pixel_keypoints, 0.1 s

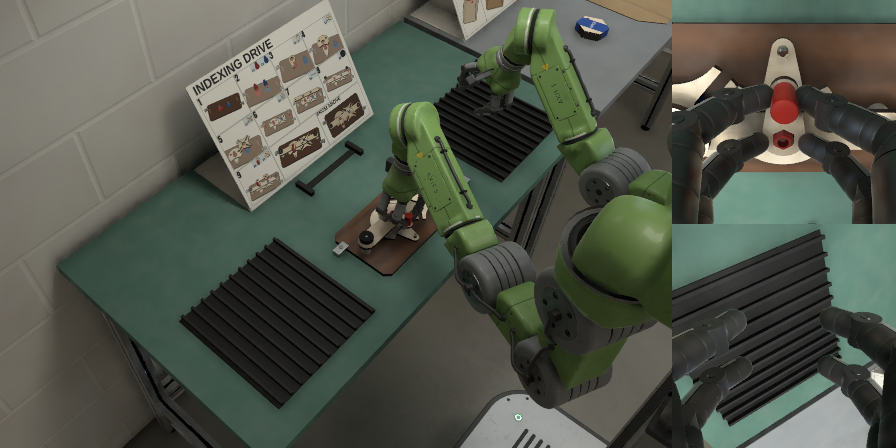R 304 -276 1432, -21 27 94, -49 -86 14, 46, tips 18 -31 146, 18 31 146, -18 31 146, -18 -31 147. L 135 -18 1376, -2 62 78, -68 57 -46, 11, tips 19 13 145, 18 -14 145, -18 -18 146, -18 18 146. Base. Camera 1114, 0 -63 -78

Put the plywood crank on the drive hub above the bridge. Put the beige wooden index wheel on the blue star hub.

R664266500647324500633290499t500500500i500500500m500500500r500499500 L570427500556497496572475503t500512502i500488502m500493500r500507500 B500500500
